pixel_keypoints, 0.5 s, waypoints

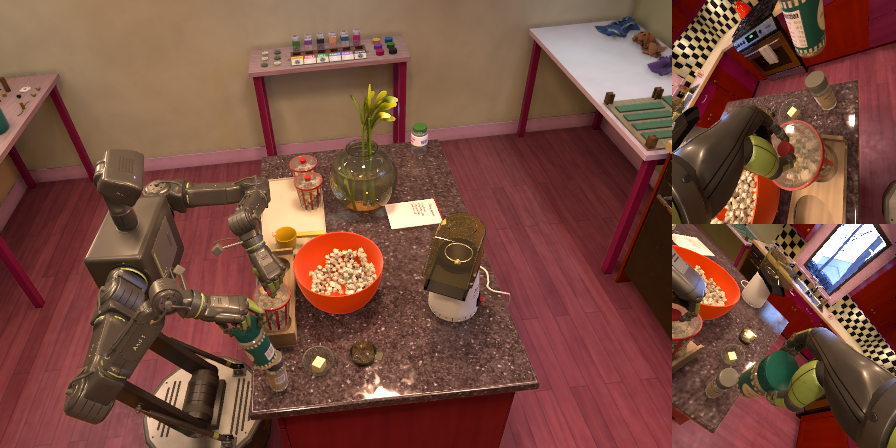R -220 249 1275, 28 72 64, 93 -37 1, 57, tips 15 10 124, 24 82 126, 6 82 126, -10 43 56, -22 41 51. L -193 198 1537, 6 75 66, -65 -47 60, 9, tips 14 -30 124, 16 -62 125, 6 -46 63, -11 -43 56, -22 -42 50. Base. Camera 2267, -7 -74 -66

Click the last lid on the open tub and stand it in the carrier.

R389605500397658500420645500t502533493i497483498m500483496r499500500l500500500 L428568514433607511436613515t502485495i502515495m500500500r500500500l500500500 B500500500
